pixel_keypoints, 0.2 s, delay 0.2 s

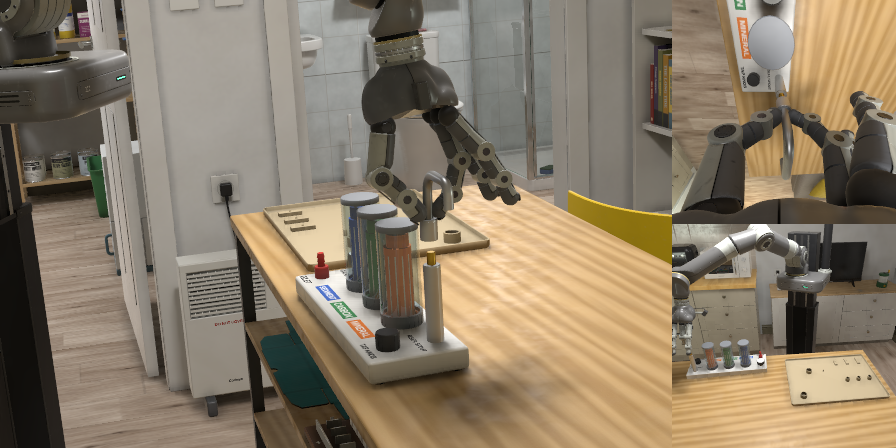R 111 -24 1369, 18 97 18, 95 -22 21, 4, tips 0 -14 174, 30 95 177, 0 14 177, -30 97 176. Base. Camera 534, -7 -97 -25

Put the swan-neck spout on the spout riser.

R571357507582502504597497503t500525487i500500500m500460476r500500500 B500500500
